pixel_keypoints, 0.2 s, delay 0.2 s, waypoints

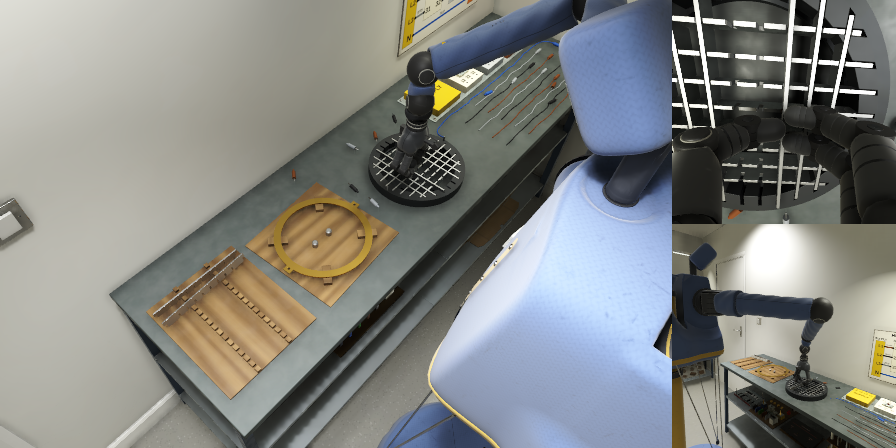R 229 -171 1649, 0 62 78, -67 58 -46, 0, tips 0 -10 159, 15 9 160, -15 9 160. Camera 1233, 0 -62 -79

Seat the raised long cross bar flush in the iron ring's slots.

R575377503574416503570421503t500507495i500494497m500494497
